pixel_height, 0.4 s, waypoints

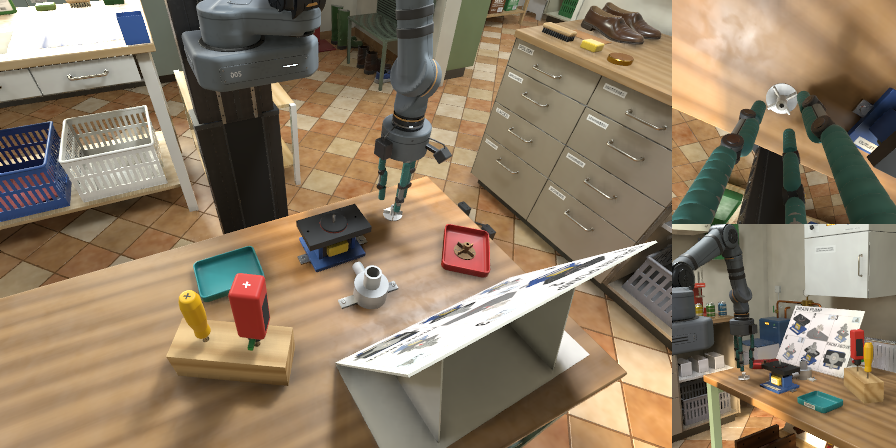R 151 580 683, 0 100 1, 12 1 -99, 46. Base. Camera 637, 1 70 71, 100 -2 0

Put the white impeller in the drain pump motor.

R393205030500500500484
